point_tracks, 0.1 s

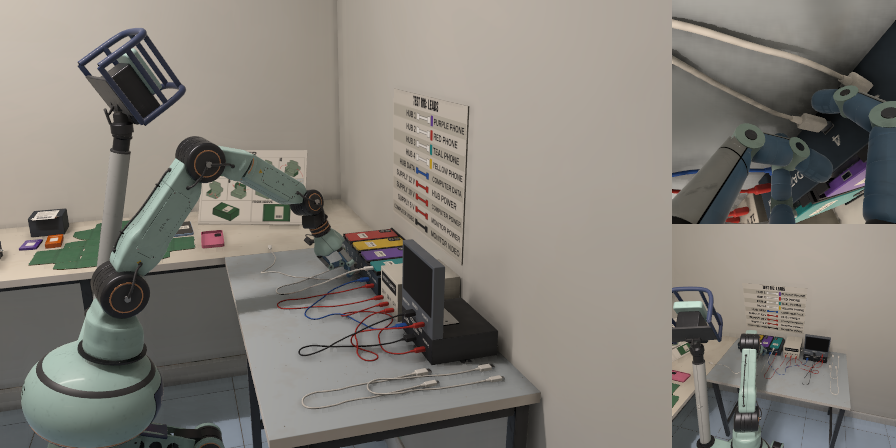R 23 147 1838, 43 83 37, 87 -49 9, 43, tips 0 29 103, 29 18 143, -24 10 141. Base. Camera 710, -2 -95 -30
0: (325.5, 239.3, 1.794)
1: (333.6, 277.2, 1.835)
2: (352.0, 266.8, 1.841)
3: (0.000, 0.029, 0.103)
4: (0.029, 0.018, 0.143)
5: (-0.024, 0.010, 0.141)
base: (0.000, 0.000, 0.000)

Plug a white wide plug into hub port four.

0: (325.5, 239.3, 1.794)
1: (335.2, 276.4, 1.836)
2: (350.4, 267.8, 1.840)
4: (0.022, 0.013, 0.146)
5: (-0.016, 0.009, 0.143)
